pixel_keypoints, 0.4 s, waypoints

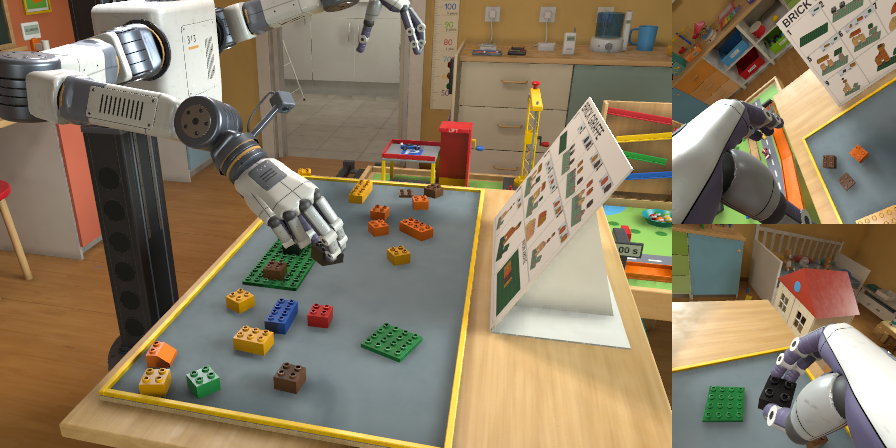R -14 28 808, 46 79 40, 51 13 -85, 25, tips 15 27 124, 24 66 125, 6 67 125, -10 43 56, -22 42 51. L 109 -362 1263, 1 91 40, -97 -9 24, 96, tips 15 12 123, 21 -106 124, 4 -106 125, -13 -107 122, -28 -104 102. Camera 517, -1 -91 -40

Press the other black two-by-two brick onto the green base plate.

R441434624474528617486532638t503532488i498484495m499483494r500499500l500500500 L553146500
